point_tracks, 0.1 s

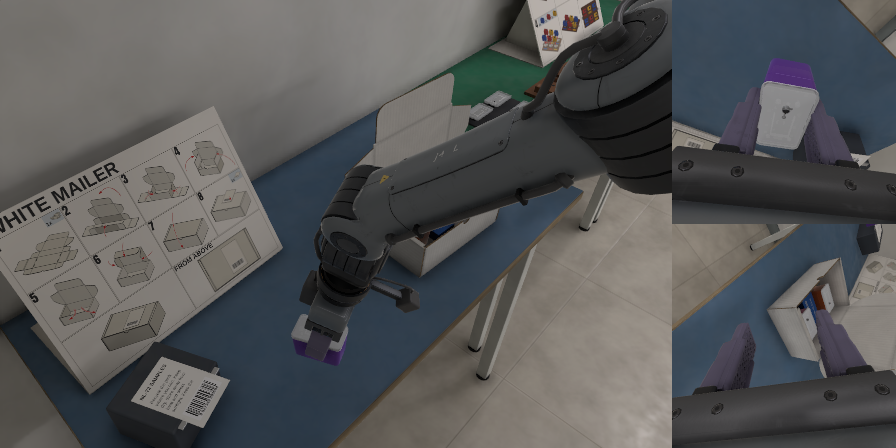R 467 -163 1044, -63 78 3, -57 -43 -70, 60. L -20 161 775, -21 66 72, -33 65 -69, 43. Base. Camera 1563, 0 -73 -68
0: (614.9, 90.7, 1.040)
1: (580.3, 149.9, 1.072)
2: (570.0, 127.7, 1.016)
10: (339.4, 286.9, 0.688)
11: (313.8, 352.5, 0.753)
12: (328.6, 318.2, 0.796)
base: (0.000, 0.000, 0.000)

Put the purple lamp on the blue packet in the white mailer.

0: (615.1, 90.7, 1.040)
1: (580.4, 149.9, 1.072)
2: (570.1, 127.7, 1.016)
10: (341.0, 284.8, 0.688)
11: (315.7, 349.4, 0.754)
12: (329.6, 317.3, 0.795)
